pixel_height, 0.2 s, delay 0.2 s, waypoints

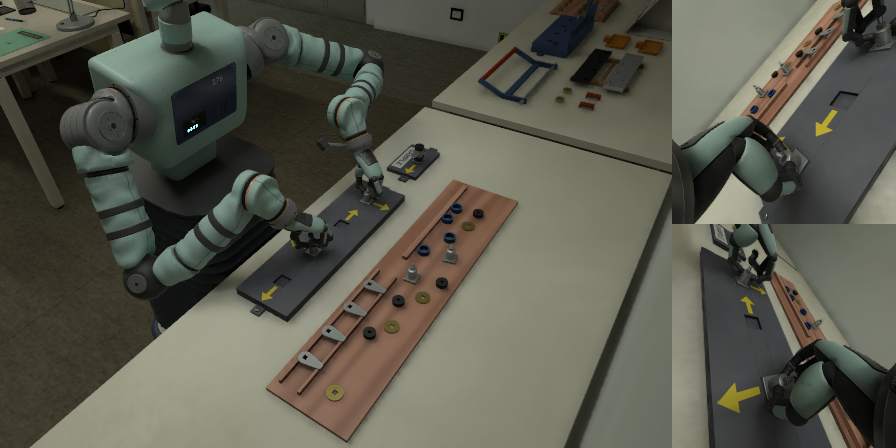R -83 775 833, 1 100 5, 100 -2 4, 7, tips 15 25 90, 15 51 92, 6 38 53. L 43 773 1007, -6 100 -4, -66 -1 75, 7, tips 15 -25 90, 15 -51 92, 5 -37 53. Base. Camera 795, -3 65 76, 100 5 0

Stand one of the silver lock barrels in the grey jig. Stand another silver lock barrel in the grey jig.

R313247020493500498493t500505498i501495498m500500501 L367196021502500493493t500495498i501506497m500500501 B501500500
